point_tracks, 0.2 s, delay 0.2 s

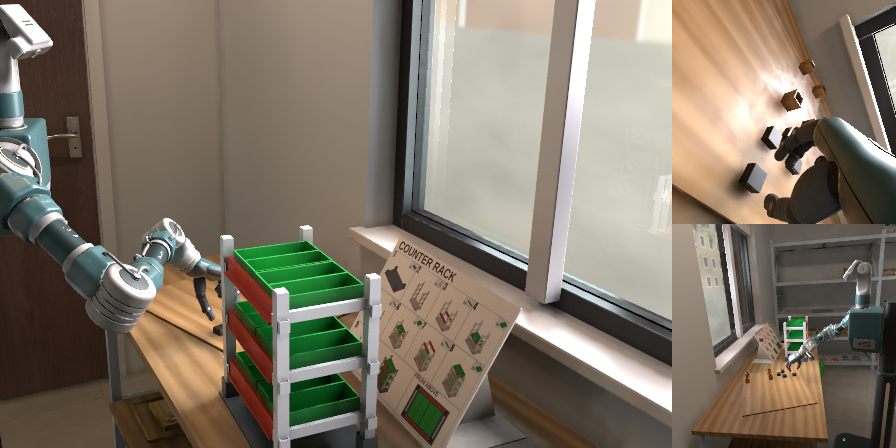R -268 202 1719, 25 97 3, 69 -20 69, 37, tips 15 21 124, 24 73 126, 6 73 125, -10 40 66, -21 39 60. Base. Camera 776, 2 -95 -30
0: (206.2, 260.2, 1.715)
1: (209.5, 313.7, 1.699)
2: (229.3, 306.7, 1.739)
3: (0.015, 0.021, 0.124)
4: (0.024, 0.073, 0.126)
5: (0.006, 0.073, 0.125)
6: (-0.010, 0.040, 0.066)
7: (-0.021, 0.039, 0.060)
base: (0.000, 0.000, 0.000)

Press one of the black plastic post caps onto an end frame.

0: (206.6, 275.6, 1.727)
1: (210.0, 328.9, 1.711)
2: (229.6, 321.5, 1.751)
5: (0.006, 0.074, 0.126)
6: (-0.010, 0.040, 0.065)
7: (-0.021, 0.039, 0.059)
